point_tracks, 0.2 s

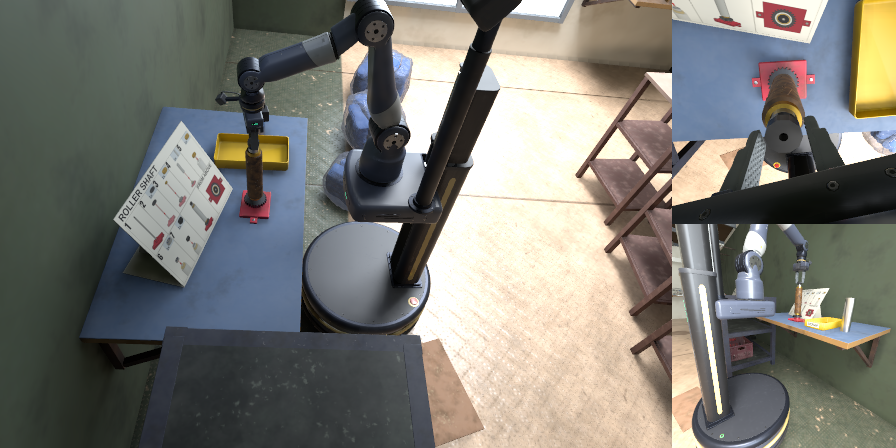R -247 -250 1374, -11 63 77, -25 -77 59, 42. Base. Camera 1938, 11 -63 -77
0: (251.1, 106.3, 1.282)
1: (254.0, 146.3, 1.356)
2: (251.0, 132.6, 1.393)
base: (0.000, 0.000, 0.000)

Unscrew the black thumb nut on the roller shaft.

0: (251.0, 106.3, 1.281)
1: (248.8, 146.0, 1.354)
2: (255.9, 133.0, 1.394)
